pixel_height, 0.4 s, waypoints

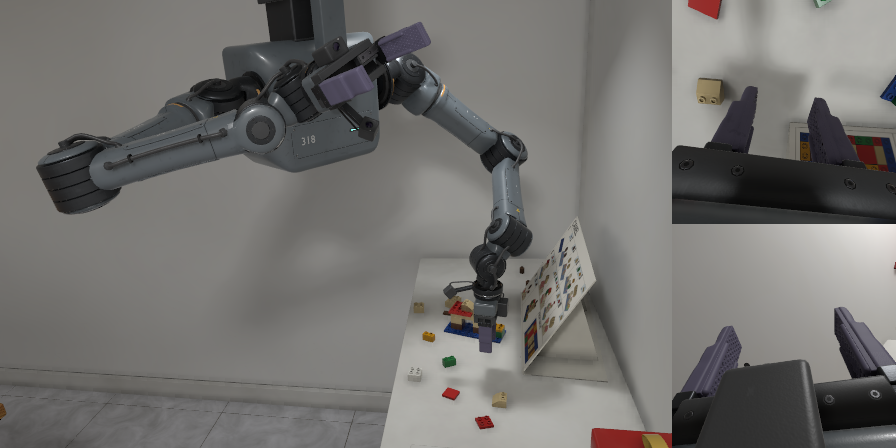R 58 40 656, 56 -23 -80, -71 36 -60, 94. L 295 748 1154, 0 100 0, 40 0 92, 50. Base. Camera 848, -3 34 94, 100 10 0

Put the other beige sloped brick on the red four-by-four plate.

R389057808500500500500 L499384049500491500500 B500500500
